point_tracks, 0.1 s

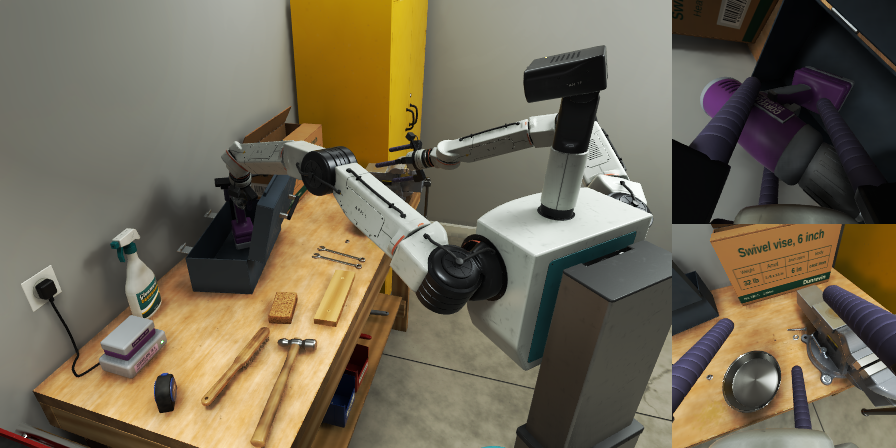R 195 -218 1715, -76 6 65, 22 -91 34, 116. L -321 -90 1572, -16 41 90, 64 74 -23, 77. Camera 873, -3 -87 -49
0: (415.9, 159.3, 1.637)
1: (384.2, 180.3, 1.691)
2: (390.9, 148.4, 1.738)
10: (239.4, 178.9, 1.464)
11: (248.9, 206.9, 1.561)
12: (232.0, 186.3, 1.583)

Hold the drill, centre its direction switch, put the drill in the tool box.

0: (416.3, 159.2, 1.636)
1: (384.5, 180.2, 1.690)
2: (391.3, 148.3, 1.737)
10: (240.1, 180.4, 1.466)
11: (248.3, 207.0, 1.564)
12: (233.4, 188.7, 1.583)
